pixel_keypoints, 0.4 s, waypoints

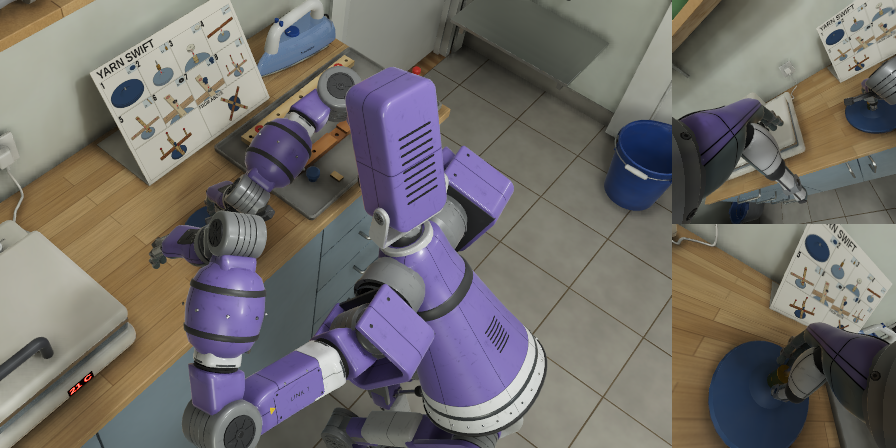R -255 -7 1732, -8 59 80, -50 -72 48, 33, tips 15 21 124, 24 70 125, 5 70 126, -10 42 58. L -244 77 1335, -8 60 80, 86 44 -25, 96, tips 15 12 123, 21 -106 124, 4 -106 125, -13 -107 122. Base. Camera 1465, 8 -60 -80

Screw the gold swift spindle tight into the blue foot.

R384444500400498507373492492t500500500i499501500m501501500r500499507 L353504500386588500331543500 B500500500
